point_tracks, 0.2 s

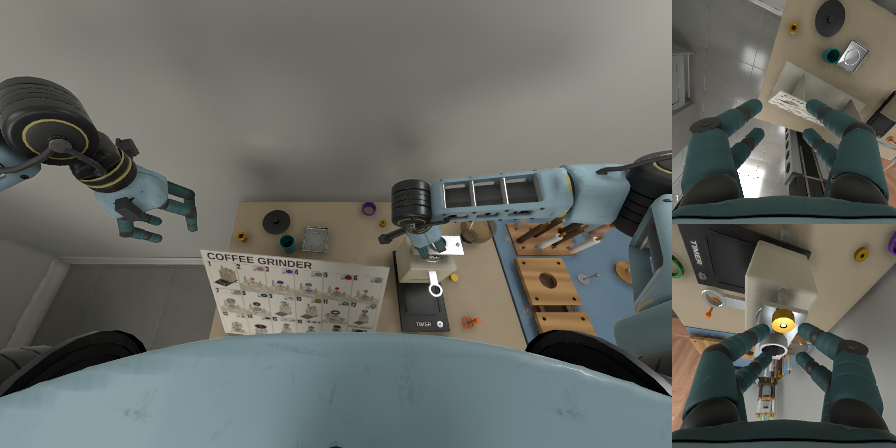R 222 34 612, 42 31 85, -28 -85 45, 28, tips 18 -22 131, 19 22 131, -19 21 131, -19 -22 131. L -297 -2 452, 0 47 88, 94 -31 16, 44, tips 19 30 131, 19 -30 131, -19 -31 131, -19 30 131. Base. Head 0 62. Camera 1524, 0 -47 -88
0: (418.1, 221.8, 0.510)
1: (429.2, 245.7, 0.601)
2: (420.6, 228.6, 0.623)
3: (0.018, -0.022, 0.131)
4: (0.019, 0.022, 0.131)
5: (-0.019, 0.021, 0.131)
6: (-0.019, -0.022, 0.131)
10: (122.0, 181.4, 0.346)
11: (190.1, 216.8, 0.457)
12: (153.2, 227.6, 0.447)
13: (0.019, 0.030, 0.131)
14: (0.019, -0.030, 0.131)
15: (-0.019, -0.031, 0.131)
16: (-0.019, 0.030, 0.131)
base: (0.000, 0.000, 0.000)
head: (-0.001, 1.080)

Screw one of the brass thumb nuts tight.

0: (420.3, 226.8, 0.511)
1: (429.6, 244.2, 0.610)
2: (416.6, 229.3, 0.629)
3: (0.018, -0.023, 0.131)
5: (-0.019, 0.022, 0.131)
6: (-0.019, -0.021, 0.131)
10: (122.4, 181.3, 0.346)
11: (190.5, 216.6, 0.458)
12: (153.4, 227.5, 0.447)
13: (0.019, 0.031, 0.131)
14: (0.019, -0.031, 0.131)
16: (-0.019, 0.031, 0.131)
head: (-0.003, 1.080)
